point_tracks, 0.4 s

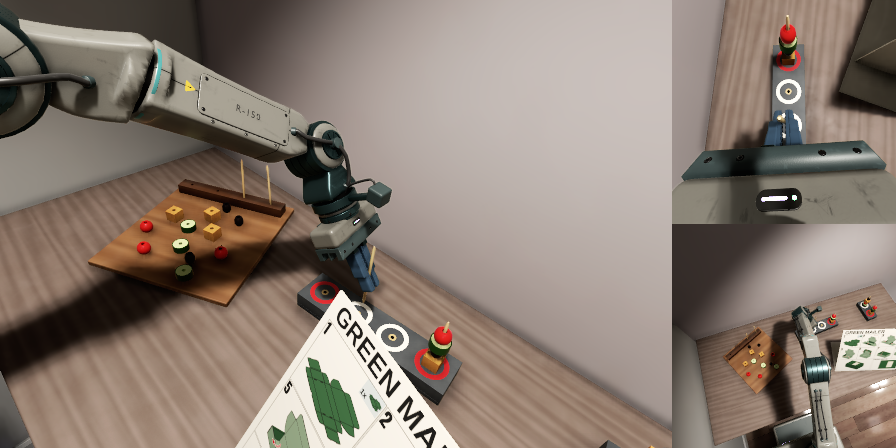R 52 92 603, 38 88 29, -56 47 -68, 4. Base. Camera 547, 8 -79 -61
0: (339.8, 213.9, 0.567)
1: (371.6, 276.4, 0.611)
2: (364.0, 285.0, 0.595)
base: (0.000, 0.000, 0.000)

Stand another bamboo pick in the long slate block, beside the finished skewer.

0: (358.0, 230.9, 0.556)
1: (387.9, 295.7, 0.595)
2: (380.9, 303.1, 0.582)
